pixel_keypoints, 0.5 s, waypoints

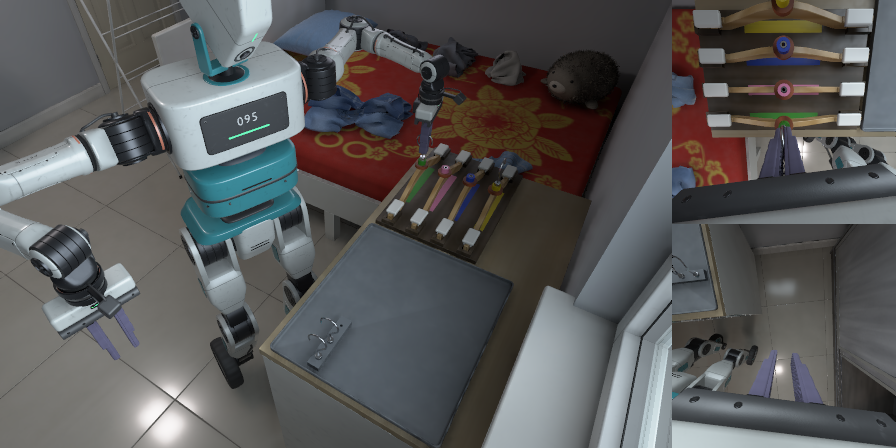R -391 222 842, 2 71 71, -73 49 -48, 26. L 271 -233 1414, 2 71 70, -41 65 -64, 3. Base. Camera 1772, -2 -71 -70

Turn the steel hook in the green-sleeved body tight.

R263622500 L591335500581396487591376512 B500500500
